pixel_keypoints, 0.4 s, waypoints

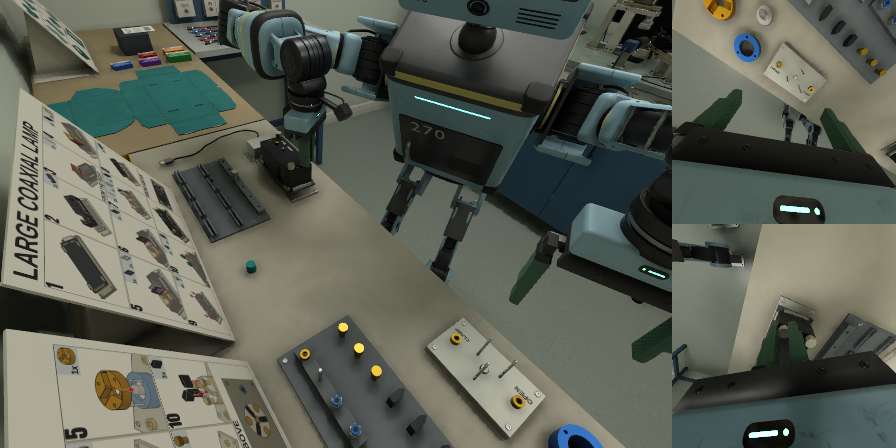R -64 -146 726, -5 71 70, -32 65 -69, 13. L 257 100 347, -5 71 70, -85 -40 34, 110. Base. Camera 1349, 6 -71 -70

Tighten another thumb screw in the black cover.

R471322501473397493467403508 L824526500 B500500500
